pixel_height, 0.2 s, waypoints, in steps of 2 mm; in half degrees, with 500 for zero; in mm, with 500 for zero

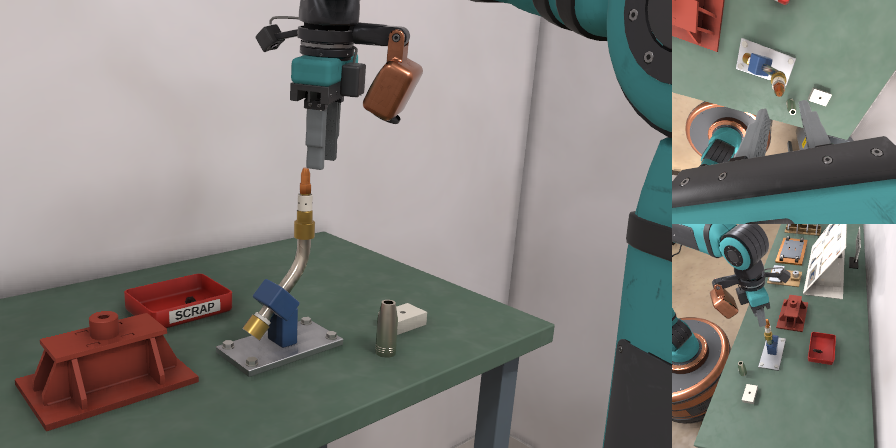R -12 163 839, -2 100 7, 31 -6 95, 37. Camera 1222, 1 29 96, 100 -3 0

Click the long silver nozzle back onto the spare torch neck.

R338168522510454497504
